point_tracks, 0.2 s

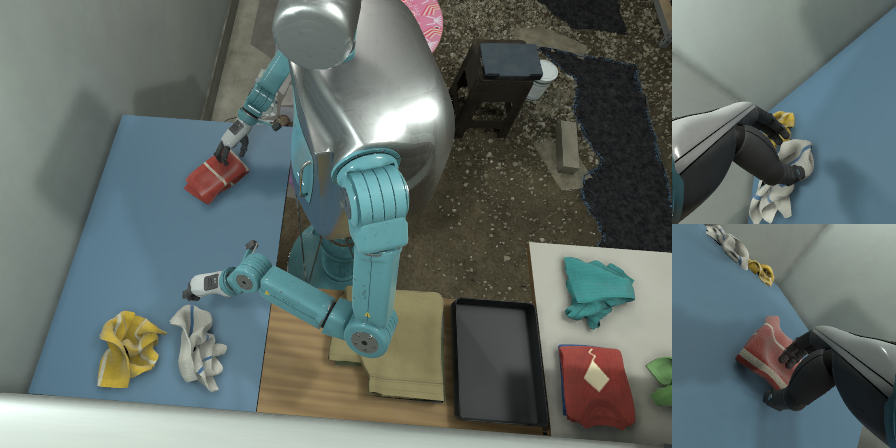R -332 -215 1386, -22 55 81, -71 48 -51, 48, tips 15 15 124, 21 78 125, 4 78 125. L -321 175 1086, -19 41 89, 98 -2 21, 48, tips 15 -15 125, 21 -78 126, 4 -78 126. Base. Camera 1213, 2 -40 -92
0: (233.4, 130.0, 1.289)
1: (241.2, 152.7, 1.403)
2: (223.7, 161.0, 1.369)
3: (0.015, 0.015, 0.124)
4: (0.021, 0.078, 0.125)
5: (0.004, 0.078, 0.125)
10: (204.8, 277.6, 0.979)
11: (222.5, 291.0, 1.093)
12: (194.8, 292.4, 1.079)
13: (0.015, -0.015, 0.125)
14: (0.021, -0.078, 0.126)
15: (0.004, -0.078, 0.126)
base: (0.000, 0.000, 0.000)

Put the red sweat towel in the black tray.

0: (233.9, 130.0, 1.290)
1: (240.4, 153.2, 1.402)
2: (225.4, 160.3, 1.372)
3: (0.015, 0.020, 0.124)
4: (0.021, 0.073, 0.125)
5: (0.004, 0.073, 0.125)
10: (204.8, 277.6, 0.979)
11: (222.5, 291.0, 1.093)
12: (194.9, 292.4, 1.079)
